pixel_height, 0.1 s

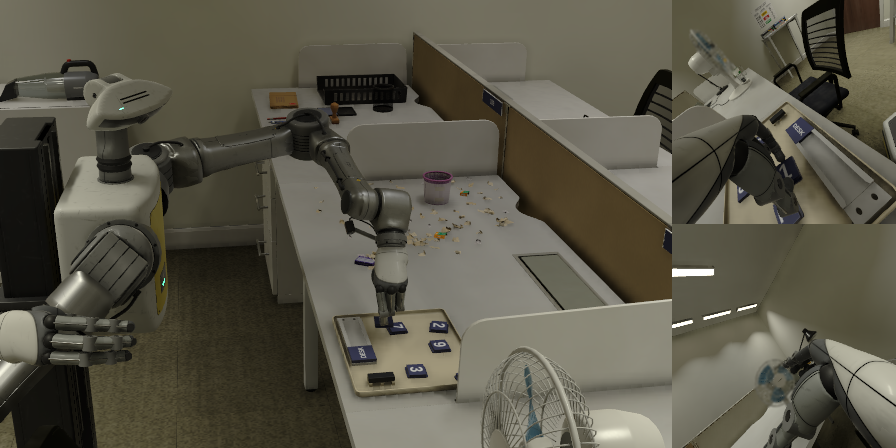R -286 565 1010, 91 18 38, 42 -32 -85, 104, tips 9 -10 133, 25 112 135, 7 113 135, -11 113 131. L 103 873 1600, -1 100 0, -2 0 100, 14, tips 16 -30 122, 18 -72 124, 7 -48 69, -11 -45 62. Base. Camera 920, 0 38 92, 100 -1 0

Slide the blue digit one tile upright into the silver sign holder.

R113326355500500500500t500500500i500500500r500500500 L362313044500517500486t500494499i501506498m500500500r500500500 B500500500
